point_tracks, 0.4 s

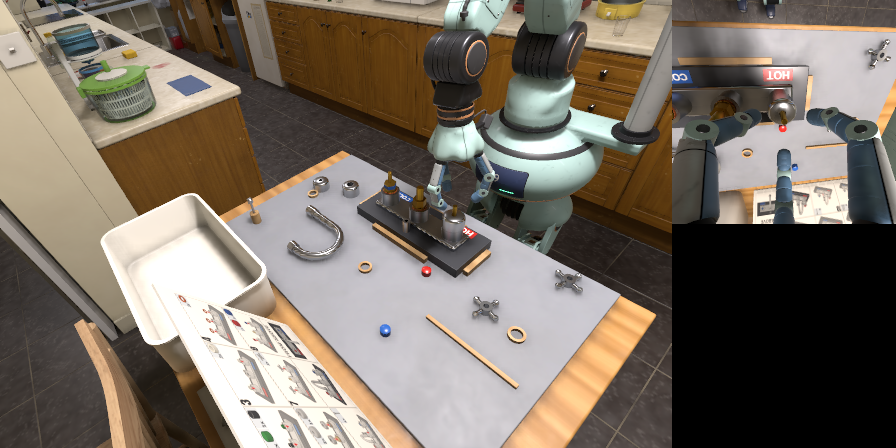R 231 -57 708, 18 80 57, 14 55 -82, 58, tips 0 -37 146, 32 18 147, -32 18 146. Base. Camera 1472, -12 -74 -66
0: (454.2, 135.7, 0.639)
1: (446.0, 184.3, 0.740)
2: (462.5, 203.8, 0.676)
3: (0.000, -0.037, 0.146)
4: (0.032, 0.018, 0.147)
5: (-0.032, 0.018, 0.146)
base: (0.000, 0.000, 0.000)

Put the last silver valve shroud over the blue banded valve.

0: (425.7, 122.1, 0.662)
1: (422.4, 170.0, 0.764)
2: (432.9, 189.2, 0.699)
3: (0.000, -0.038, 0.146)
4: (0.033, 0.019, 0.147)
5: (-0.033, 0.019, 0.146)
